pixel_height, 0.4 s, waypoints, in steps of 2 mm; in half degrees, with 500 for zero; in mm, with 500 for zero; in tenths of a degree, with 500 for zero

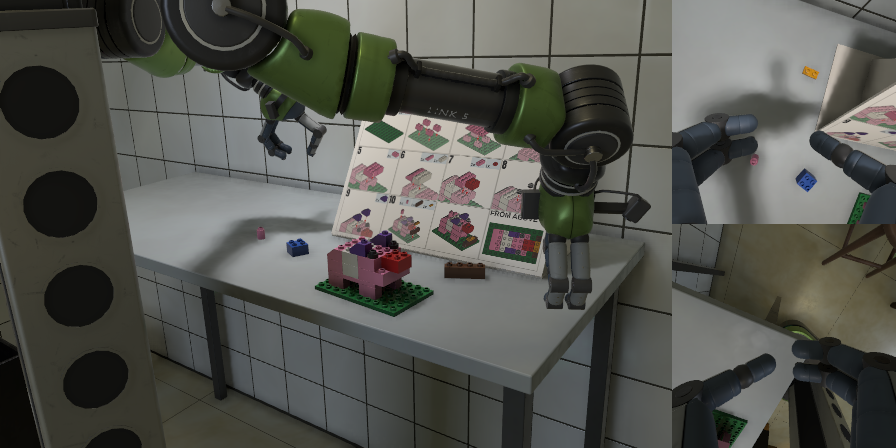R 242 322 656, 0 100 0, -16 0 -99, 14, tips 0 -16 129, 12 15 130, -12 15 130. L -88 249 1216, 21 95 23, 86 -7 -50, 45, tips 0 31 130, 12 -31 131, -12 -31 131. Base. Camera 1138, -2 31 95, 100 6 0

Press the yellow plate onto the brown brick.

R558299408500500500499t500500500i500500500m500500500 L299157441469418498501t500500500i500500500m500500500 B500500500
